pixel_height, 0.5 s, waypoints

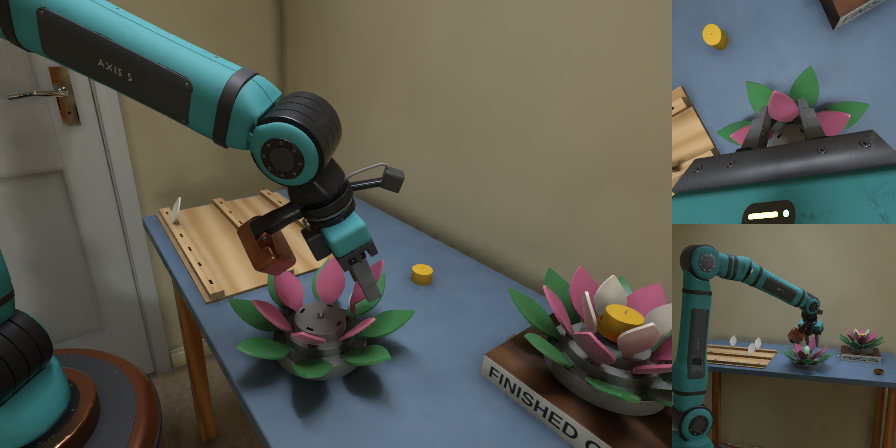R 47 308 469, 39 91 13, 32 0 -95, 38. Camera 406, 1 42 91, 100 -2 0

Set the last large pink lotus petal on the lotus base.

R362286090500501504498
